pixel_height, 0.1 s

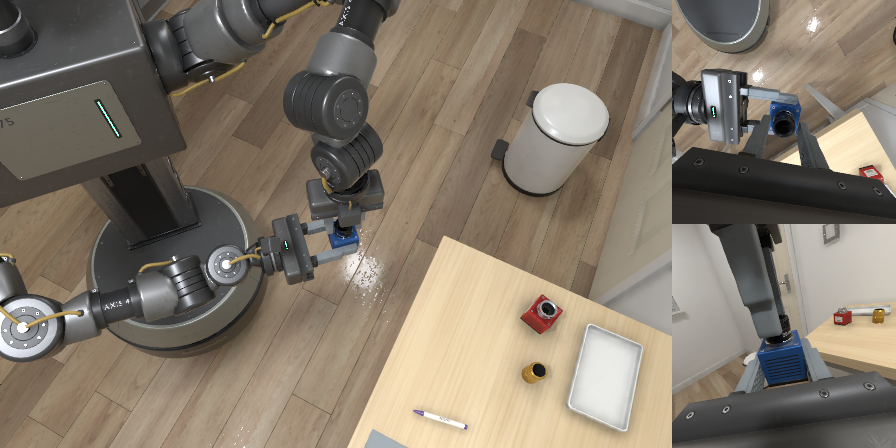R 29 830 388, 96 0 28, 28 0 -96, 45. L 24 779 388, 0 100 0, 98 0 20, 37. Camera 930, 1 90 44, 100 -1 0

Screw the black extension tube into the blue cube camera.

R345234101500500500490 L343222150500442501500
